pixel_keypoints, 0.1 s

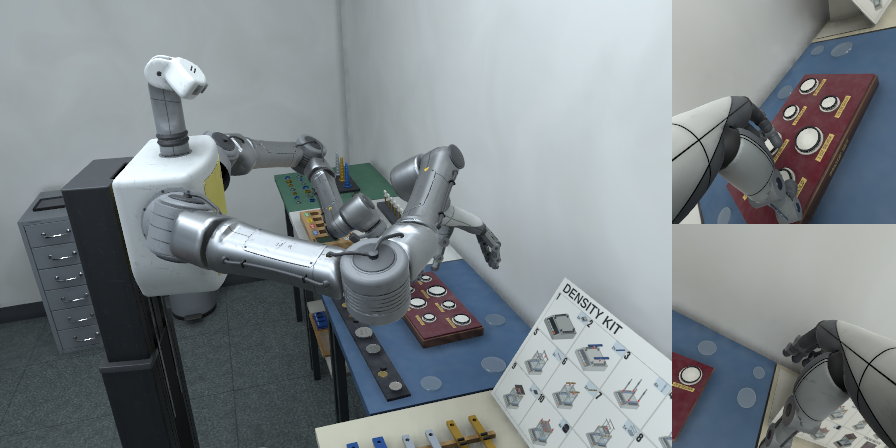R 273 81 1206, 6 91 40, 100 -9 4, 104, tips 9 -10 133, 25 112 135, 7 113 135, -11 113 131. L 183 158 1534, 11 92 38, -95 -1 30, 28, tips 15 -20 122, 16 -82 124, 7 -47 79, -11 -43 70. Base. Camera 851, -6 -91 -40

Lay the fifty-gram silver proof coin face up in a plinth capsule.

R626478500596558500652550500 L551538476543598477564600474t500500500i500500500m500500500r500500500 B500500500
